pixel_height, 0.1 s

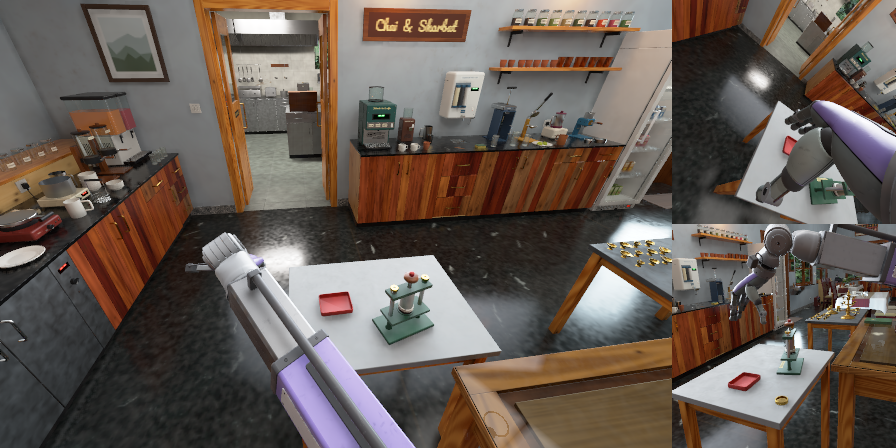R -250 548 574, 0 100 0, -4 0 100, 93, tips 15 -10 122, 21 103 119, 4 105 123, -13 105 119, -28 101 98. Base. Head -2 31. Camera 946, 0 51 86, 100 0 0

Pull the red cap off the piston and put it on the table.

R245286399500500500500 B534498500
